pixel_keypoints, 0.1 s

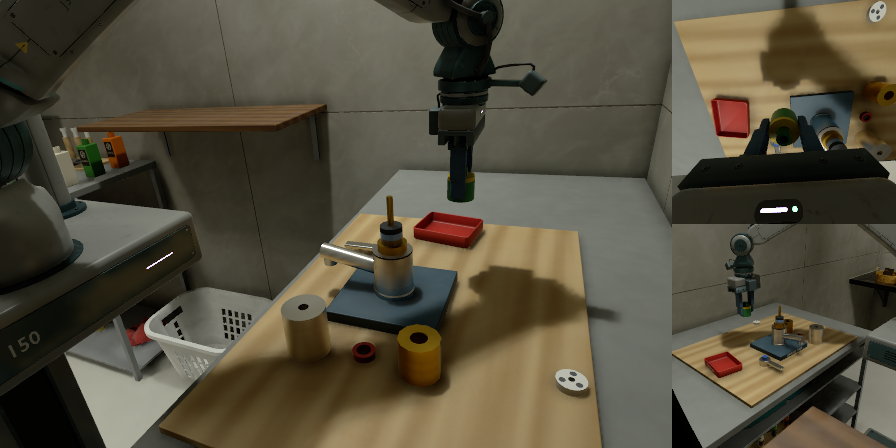R 186 -59 641, 9 91 41, -42 40 -82, 39. Base. Camera 392, -10 -91 -40

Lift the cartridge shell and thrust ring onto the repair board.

R640357544639463536634482547 B500500500
